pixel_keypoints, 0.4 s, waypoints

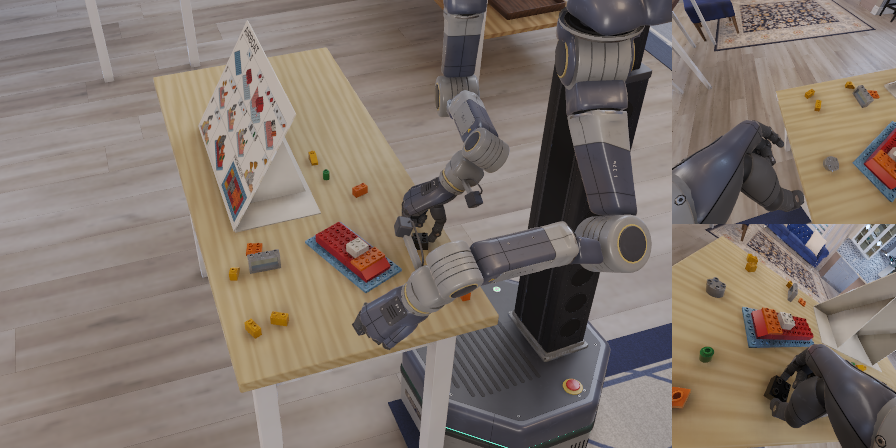R 173 26 1624, 2 75 66, -100 -1 4, 16, tips 15 25 124, 15 69 125, 7 43 73, -10 40 65, -22 39 59. L 81 159 1337, 9 25 96, 88 -48 4, 47, tips 15 -4 124, 15 -89 125, 6 -43 74, -10 -40 66, -21 -39 60. Base. Camera 1111, -2 -75 -66

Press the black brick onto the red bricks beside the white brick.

R586448498588516499578516498t501515496i502485496m500500498r500500498l500500498 L545623500563626500530652500t499500500i501501500m500500500r500500500l500500499 B500500500
